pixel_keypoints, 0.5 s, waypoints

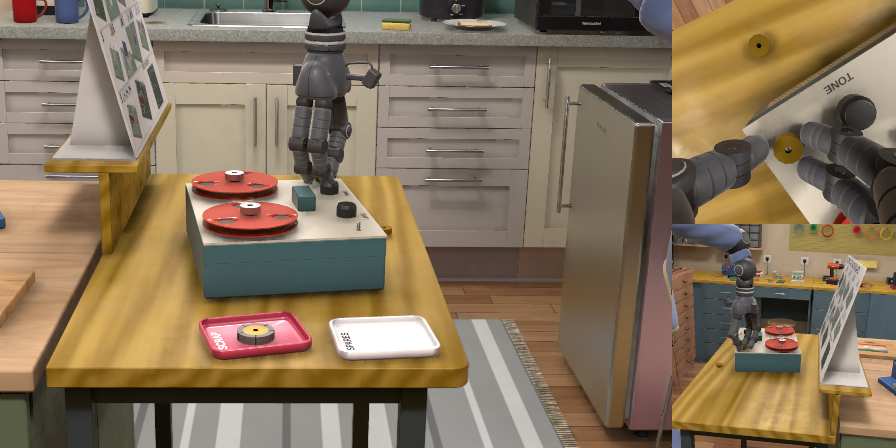R -18 -85 1690, -1 96 29, -41 26 -87, 23, tips 0 -23 177, 15 22 178, -15 22 178. Base. Camera 512, 2 -96 -29

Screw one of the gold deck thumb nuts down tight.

R486298500478410500493420499t500500500i500499500m500500500 B500500500
